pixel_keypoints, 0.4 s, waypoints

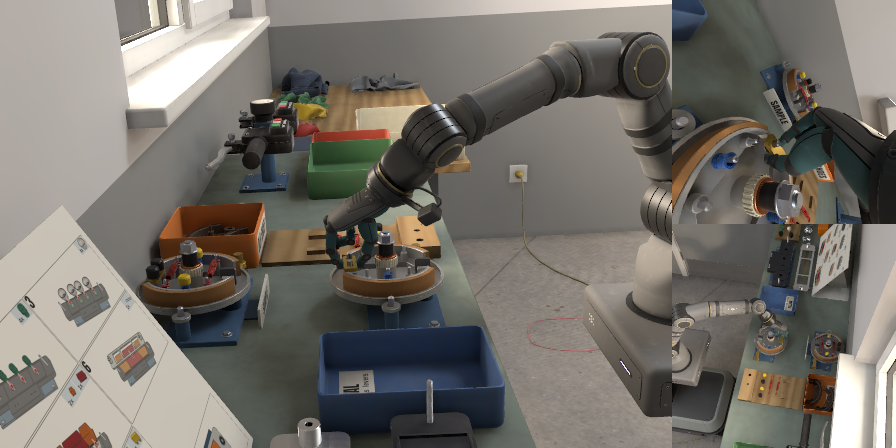R 19 51 1025, 2 79 61, -100 3 0, 6, tips 13 26 104, 14 52 105, 5 38 53. Base. Camera 463, -5 -94 -34

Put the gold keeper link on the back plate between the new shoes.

R512449500520555500505555500t501506499i500494498m500500500 B500499500
